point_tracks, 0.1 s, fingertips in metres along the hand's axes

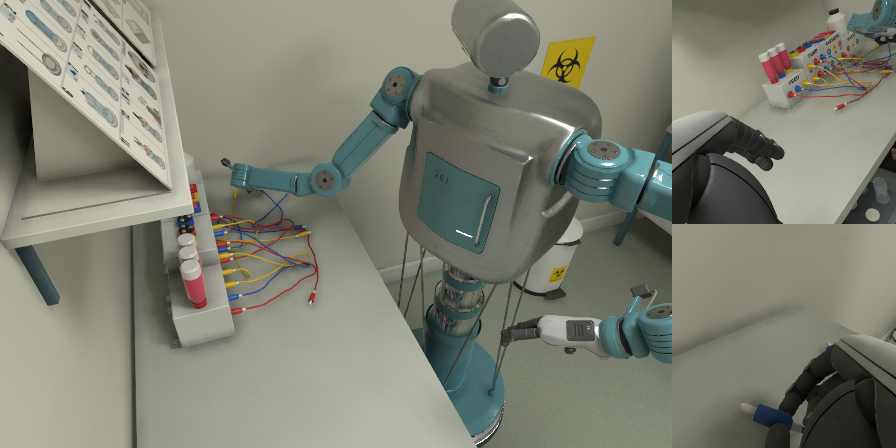R -267 -118 1634, -34 40 85, 77 -41 49, 2, tips 18 34 106, 19 58 107, 7 44 66. L 368 216 877, -9 48 88, 98 20 -1, 96, tips 15 12 123, 21 -106 124, 4 -106 125. Base. Camera 978, 0 -77 -64
0: (263.7, 171.0, 1.531)
1: (253.5, 189.4, 1.628)
2: (258.9, 187.1, 1.639)
3 thumb: (0.018, 0.034, 0.106)
4 index: (0.019, 0.058, 0.107)
5 middle: (0.007, 0.044, 0.066)
10: (571.1, 322.4, 0.772)
11: (568.5, 348.4, 0.877)
12: (505.8, 335.3, 0.878)
13 thumb: (0.015, 0.012, 0.123)
14 index: (0.021, -0.106, 0.124)
15 middle: (0.004, -0.106, 0.125)
base: (0.000, 0.000, 0.000)

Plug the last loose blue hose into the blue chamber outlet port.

0: (263.5, 171.3, 1.523)
1: (252.9, 190.1, 1.619)
2: (257.8, 187.8, 1.629)
3 thumb: (0.018, 0.040, 0.102)
4 index: (0.020, 0.050, 0.104)
5 middle: (0.007, 0.044, 0.064)
10: (571.1, 322.5, 0.773)
11: (568.5, 348.5, 0.877)
12: (505.8, 335.4, 0.878)
